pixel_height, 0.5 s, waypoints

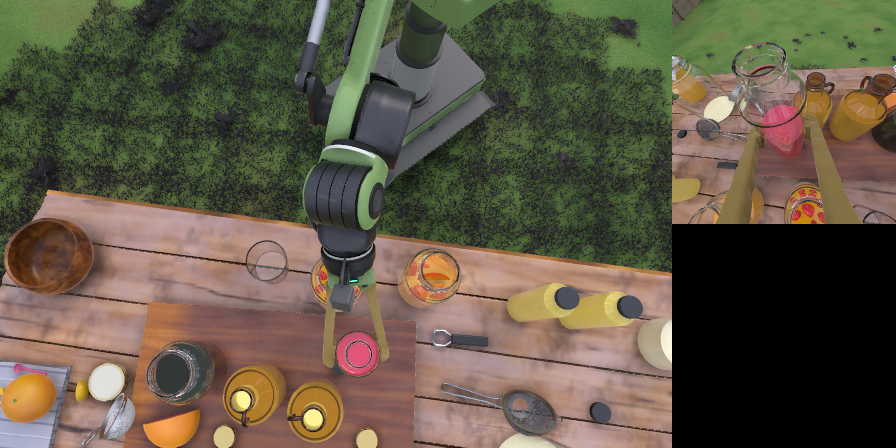R 30 695 -7, 8 70 -71, -99 -1 -11, 61. Camera 959, 0 97 26, 100 0 0

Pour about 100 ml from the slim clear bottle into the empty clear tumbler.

R283319271503492524480
